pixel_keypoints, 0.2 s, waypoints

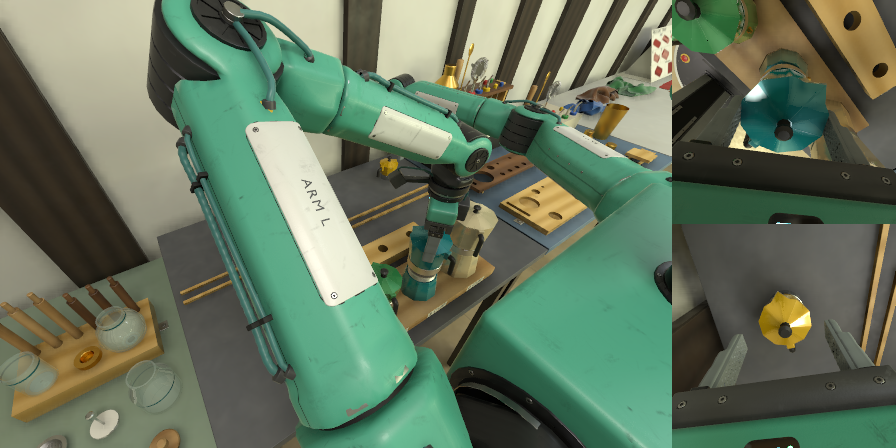R 193 -256 1043, -1 73 68, 61 54 -58, 83. L 195 34 617, -1 74 67, 31 -63 71, 82. Base. Camera 619, 0 -74 -68

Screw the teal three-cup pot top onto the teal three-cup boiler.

R559339500 L607459511594507503590552516 B500500500
